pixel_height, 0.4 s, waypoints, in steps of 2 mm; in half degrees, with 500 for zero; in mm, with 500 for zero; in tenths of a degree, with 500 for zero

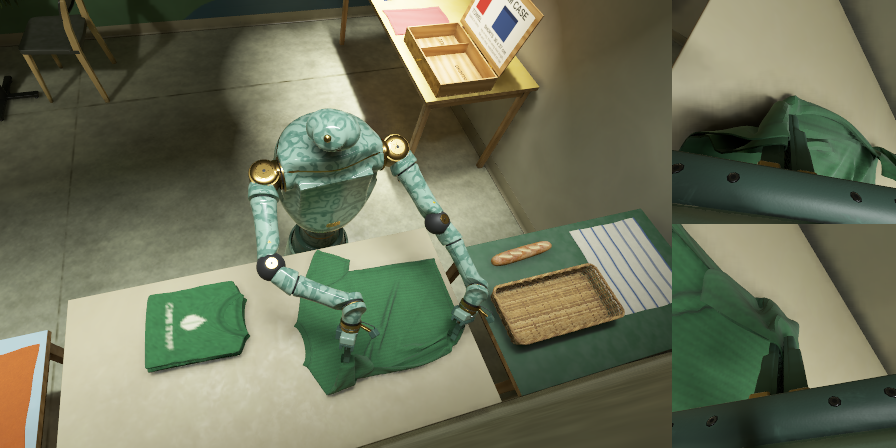R 142 1350 278, -2 78 -62, -26 -60 -75, 3. L 568 1450 383, -27 71 -65, -72 -60 -36, 3. Base. Camera 2293, 7 86 51, 100 -8 0

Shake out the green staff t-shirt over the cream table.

R343345466501501501501 L453333422503503501501 B500500500
